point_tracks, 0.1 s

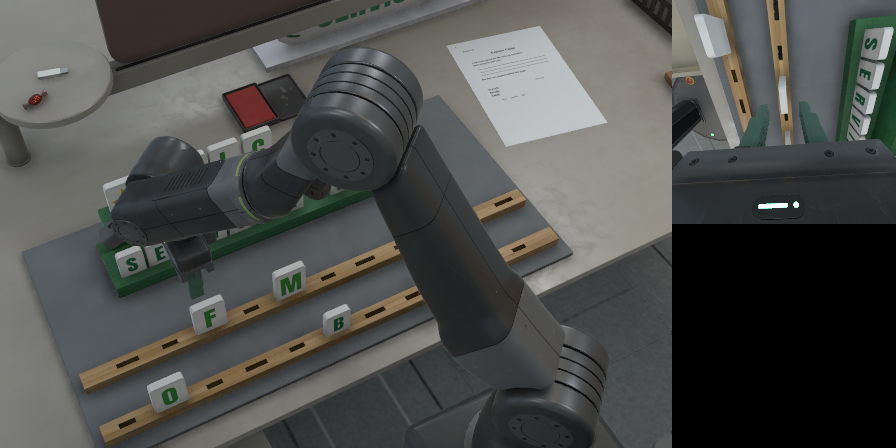R -209 77 1289, 0 62 78, -46 -70 55, 36. Base. Camera 1223, 0 -62 -78
0: (177.5, 225.2, 1.195)
1: (196.3, 291.7, 1.274)
2: (181.7, 263.1, 1.305)
base: (0.000, 0.000, 0.000)

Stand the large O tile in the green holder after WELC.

0: (166.2, 262.2, 1.177)
1: (186.1, 327.3, 1.256)
2: (171.5, 297.5, 1.287)
